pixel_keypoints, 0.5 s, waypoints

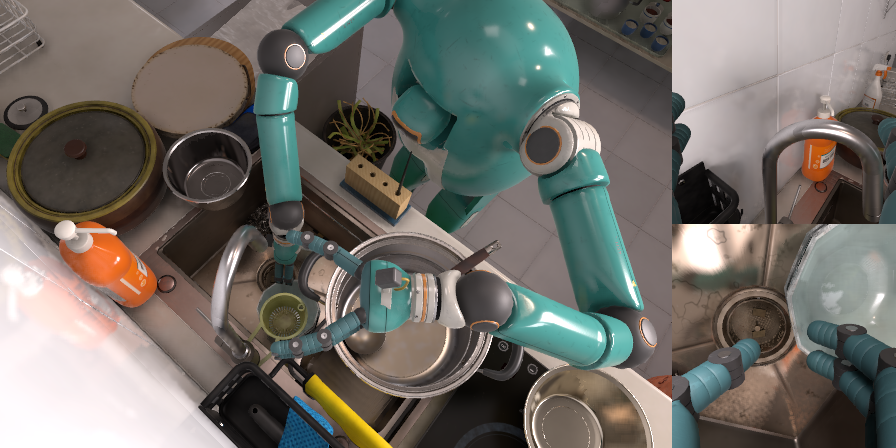R -117 109 1162, -7 56 82, -14 81 -57, 32, tips 0 -25 146, 12 24 147, -12 23 147. L -55 84 596, -100 -4 5, 6 -89 46, 126, tips 0 75 145, 12 -74 147, -12 -74 147. Base. Camera 1228, 4 -42 -91

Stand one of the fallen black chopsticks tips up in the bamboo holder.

R450500492463526494450554496t500494500i500506500m500506500 L551606500461520500448686500 B500500500
